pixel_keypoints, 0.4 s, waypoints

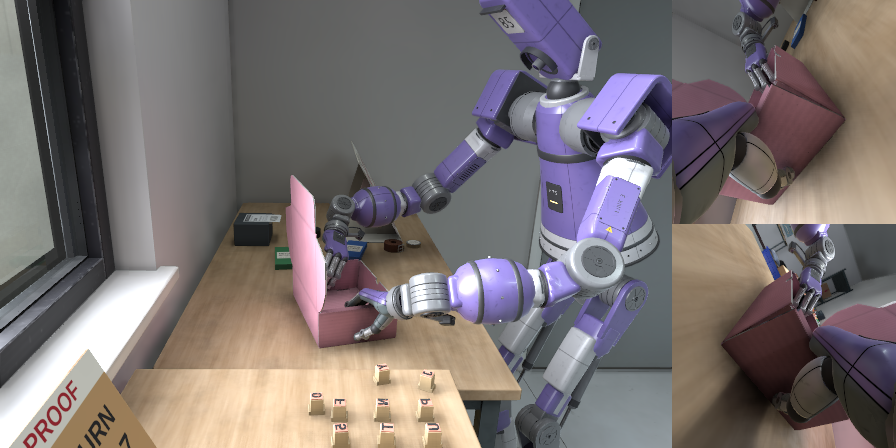R -28 152 1298, -42 90 -7, 27 5 -96, 5, tips 15 38 122, 23 56 124, 4 58 126, -12 62 121. L 44 228 1066, -54 78 32, 27 52 -81, 5, tips 15 -40 121, 21 -59 123, 4 -61 125, -12 -64 122. Base. Camera 569, 2 -95 -31

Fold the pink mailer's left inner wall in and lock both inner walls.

R508532504486593504489596498t500495500i501504500m500505500r500505500 L552609507520676506515660510t500502500i500498500m500498500r500498500 B500500500
